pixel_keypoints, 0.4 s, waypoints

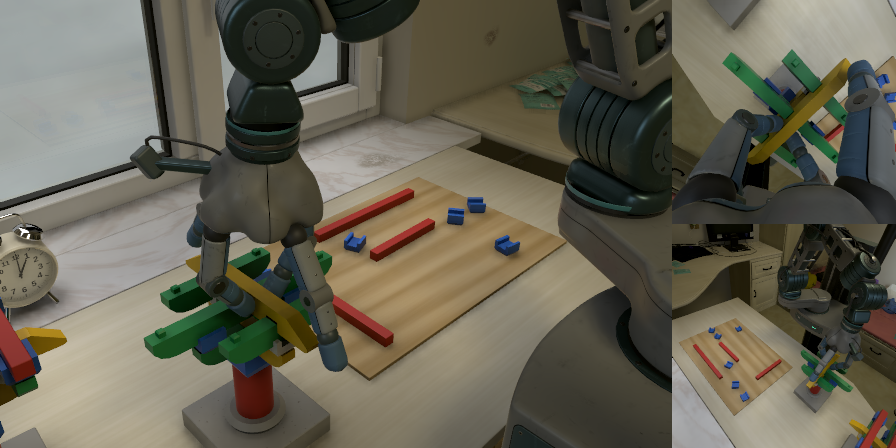R -75 67 608, -9 81 57, 73 -33 59, 12, tips 0 -15 157, 107 0 151, 0 16 157, -108 0 150. Base. Camera 568, 1 -86 -51

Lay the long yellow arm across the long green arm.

R425450503414612509430601497t500503499i500500499m500494497r500500500 B500500500
